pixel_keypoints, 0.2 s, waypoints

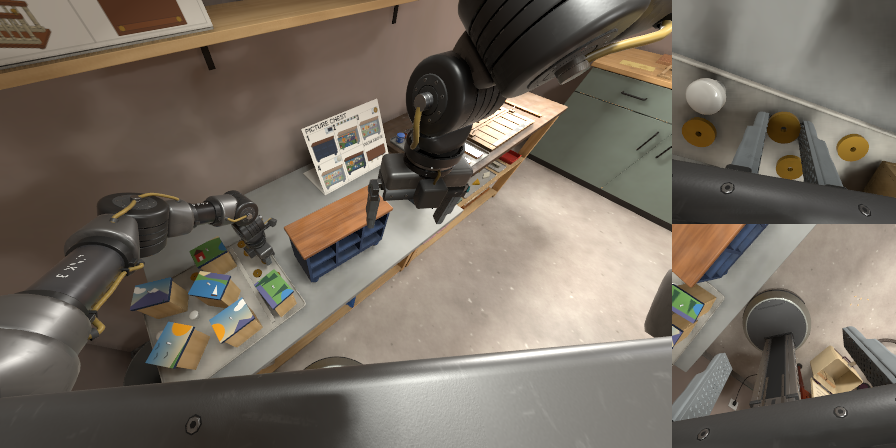R 120 -11 402, 0 59 81, 100 -6 5, 110. L -263 129 864, 0 59 81, 72 56 -41, 31. Base. Camera 796, 0 -59 -81

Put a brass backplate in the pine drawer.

R590406499 L418519448429548461426544447 B500500500
